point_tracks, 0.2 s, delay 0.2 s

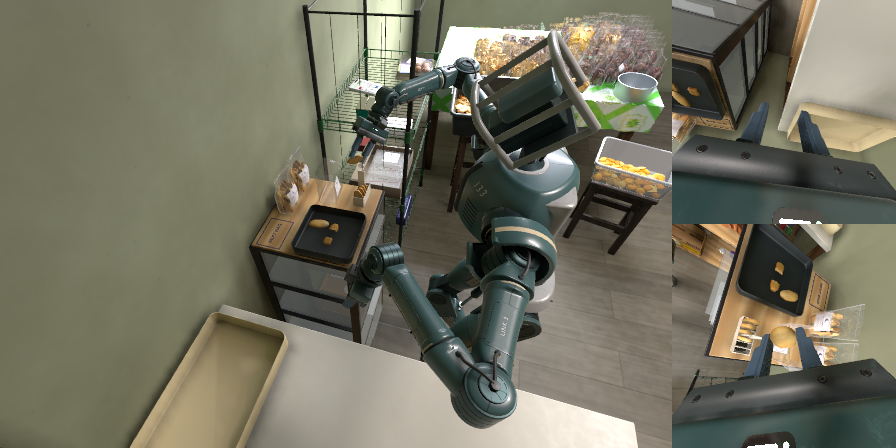R 72 -226 1261, -44 84 31, -83 -25 -50, 33. L 38 180 948, -32 52 79, -34 72 -61, 42. Base. Camera 1874, -8 -67 -74
0: (373.3, 122.6, 1.224)
1: (362.8, 158.3, 1.275)
2: (350.2, 153.0, 1.248)
10: (368.2, 274.8, 0.853)
11: (346.0, 304.8, 0.929)
12: (353.7, 284.4, 0.967)
base: (0.000, 0.000, 0.000)

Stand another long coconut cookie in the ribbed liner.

0: (370.1, 128.3, 1.301)
1: (368.8, 164.0, 1.311)
2: (354.6, 160.6, 1.315)
10: (368.1, 274.7, 0.853)
11: (345.9, 304.7, 0.929)
12: (353.6, 284.3, 0.967)
